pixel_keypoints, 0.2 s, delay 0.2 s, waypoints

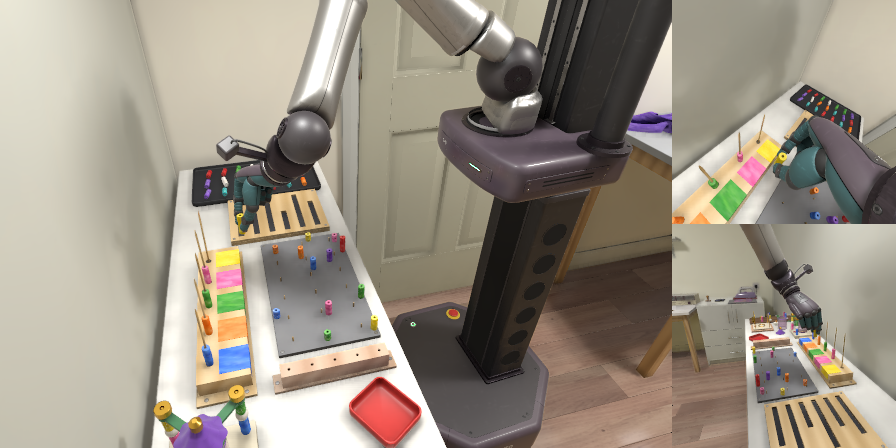R -172 -6 792, -28 86 42, -48 -51 71, 2, tips 15 34 124, 17 57 126, 7 45 64, -10 42 58, -21 41 52. Base. Camera 611, -1 -81 -59

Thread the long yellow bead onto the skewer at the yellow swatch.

R376356509367451511364445505t502509498i501491497m500500500r500498501l501500501 B500500500
